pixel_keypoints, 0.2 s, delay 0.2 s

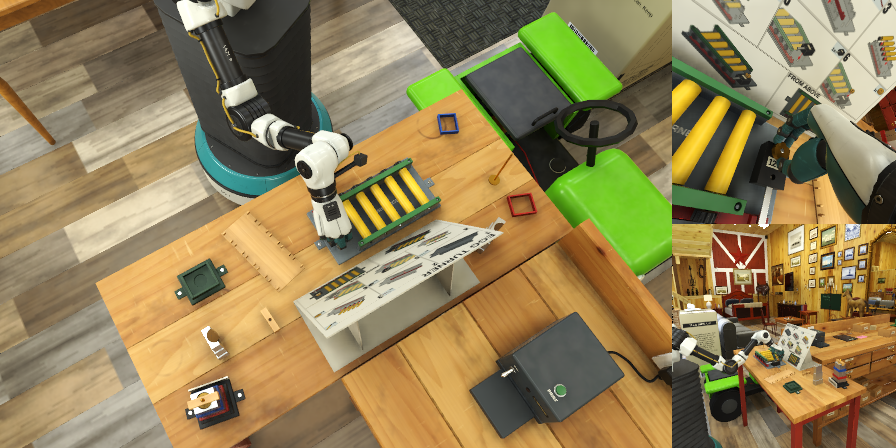R 4 21 1343, -3 35 93, 39 87 -32, 16, tips 7 32 123, 26 61 125, 6 64 125, -10 41 58, -22 41 52. Base. Camera 1315, 3 -36 -93

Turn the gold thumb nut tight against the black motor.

R503484499501506498500518500t517529488i496486495m499484494r500501498l500501498 B500500500
